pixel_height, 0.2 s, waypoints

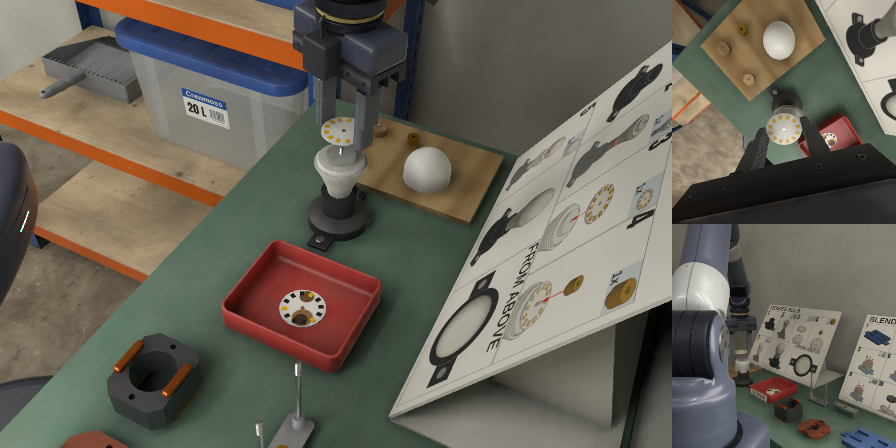R 22 416 572, 0 100 1, 68 0 -74, 47. Camera 547, 2 70 71, 100 -3 0

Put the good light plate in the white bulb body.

R341135122499500500495
